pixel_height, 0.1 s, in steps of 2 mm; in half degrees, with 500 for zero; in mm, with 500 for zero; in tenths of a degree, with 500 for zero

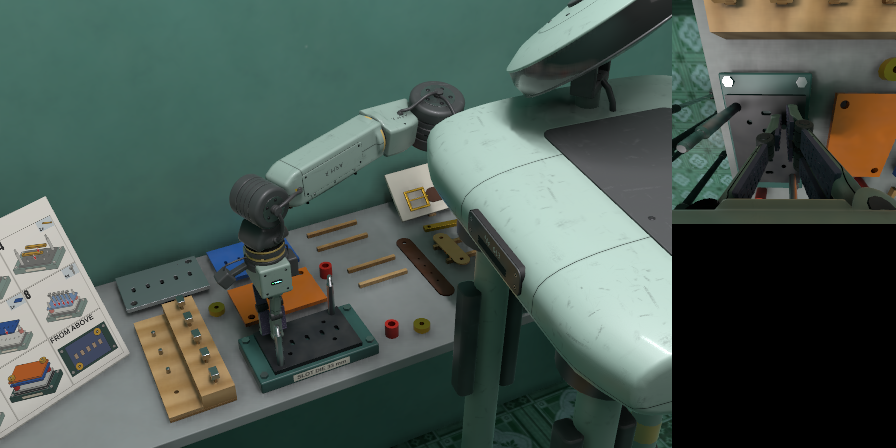R -147 937 1073, 1 100 -2, -40 2 91, 5. Base. Camera 1774, -3 57 82, 100 5 0

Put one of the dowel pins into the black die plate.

R274328415500500500495 B500500500
